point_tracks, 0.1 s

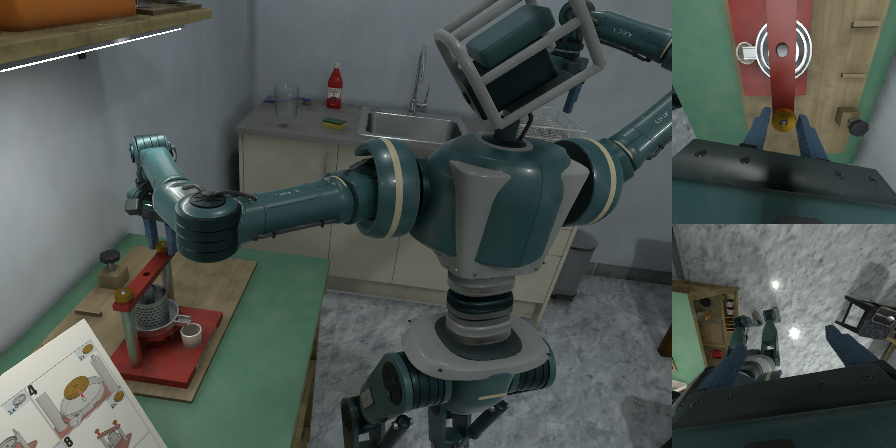R 521 -287 1101, -8 87 49, 97 -5 25, 110. L -363 45 938, -8 87 48, -94 -23 26, 37. Base. Camera 1533, 8 -87 -49
0: (562.8, 55.2, 1.042)
1: (524.0, 106.0, 1.084)
2: (568.6, 106.9, 1.117)
10: (155.5, 192.7, 0.880)
11: (151.0, 241.1, 0.945)
12: (173.6, 247.7, 0.930)
base: (0.000, 0.000, 0.000)

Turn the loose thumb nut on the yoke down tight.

0: (562.9, 55.0, 1.042)
1: (524.1, 105.9, 1.084)
2: (568.7, 106.7, 1.117)
10: (155.5, 192.6, 0.879)
11: (147.9, 244.4, 0.933)
12: (176.4, 244.0, 0.943)
